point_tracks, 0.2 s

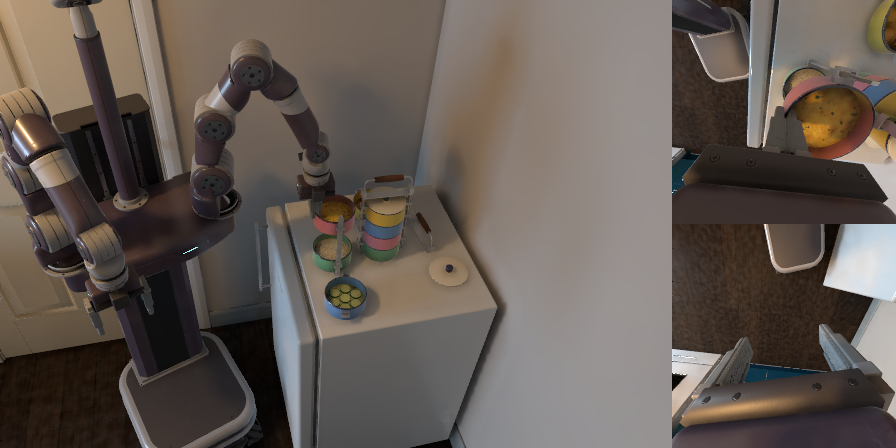R -447 196 1237, -4 72 70, 84 -35 41, 94. L -58 -33 1613, -5 71 70, 97 -12 19, 4. Base. Camera 1303, 4 -72 -70
0: (111.0, 278.9, 1.154)
1: (96.6, 327.2, 1.214)
2: (149.9, 304.8, 1.261)
10: (315.1, 177.8, 1.529)
11: (318.3, 210.5, 1.616)
12: (309.9, 211.5, 1.611)
base: (0.000, 0.000, 0.000)

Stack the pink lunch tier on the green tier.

0: (111.2, 278.9, 1.154)
1: (96.8, 327.2, 1.214)
2: (150.1, 304.8, 1.261)
10: (314.4, 190.8, 1.561)
11: (317.3, 222.5, 1.647)
12: (310.3, 223.4, 1.643)
